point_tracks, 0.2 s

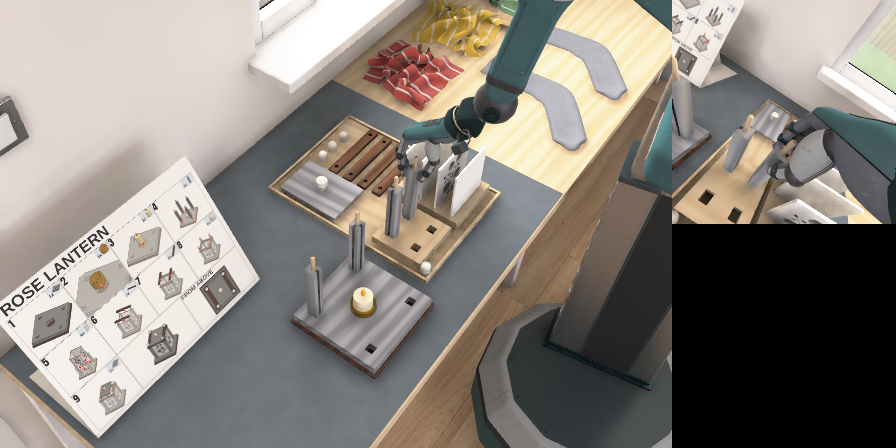R 155 -103 1429, -13 75 64, -79 -47 39, 18, tips 15 29 124, 24 61 125, 7 62 125. Base. Camera 1197, -1 -64 -77
0: (425.5, 119.6, 1.352)
1: (420.9, 175.0, 1.422)
2: (405.1, 166.7, 1.437)
3: (0.015, 0.029, 0.124)
4: (0.024, 0.061, 0.125)
5: (0.007, 0.062, 0.125)
base: (0.000, 0.000, 0.000)

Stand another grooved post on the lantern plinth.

0: (433.1, 108.9, 1.326)
1: (424.9, 164.2, 1.399)
2: (414.9, 159.1, 1.408)
3: (0.016, 0.036, 0.123)
4: (0.023, 0.056, 0.124)
5: (0.007, 0.059, 0.124)
